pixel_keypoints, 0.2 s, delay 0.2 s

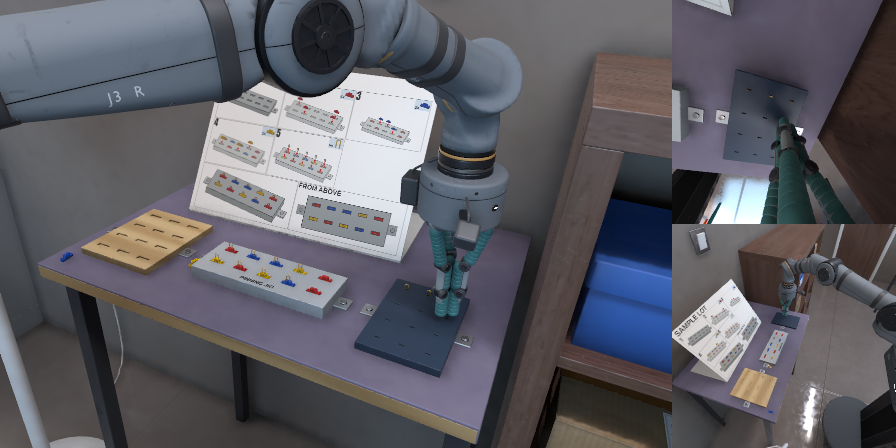R 148 109 683, 0 88 48, 83 -27 50, 2. Base. Camera 441, 4 -89 -46

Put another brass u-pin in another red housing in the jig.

R620498495604618498614612494 B500500500
